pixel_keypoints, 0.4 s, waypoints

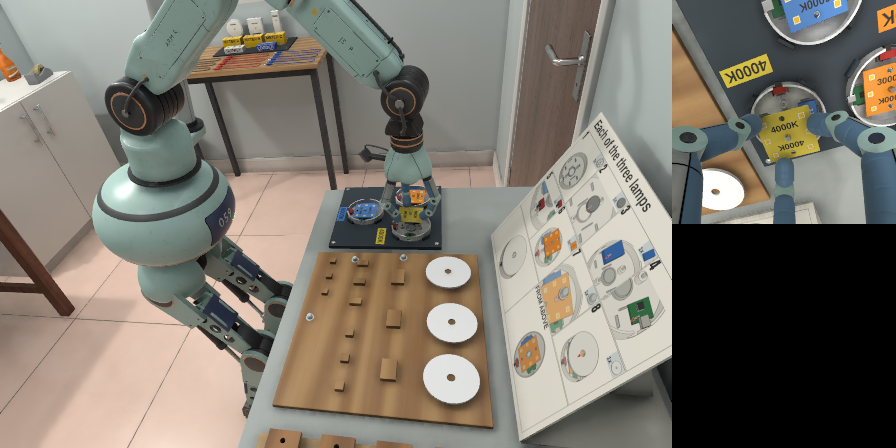R 150 -28 908, 13 78 61, 86 -40 33, 44, tips 0 -29 146, 26 15 147, -26 15 147. Base. Camera 617, -14 -78 -61

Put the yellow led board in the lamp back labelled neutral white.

R570414511562494513581480508t500515495i480489491m519488492 B500500500
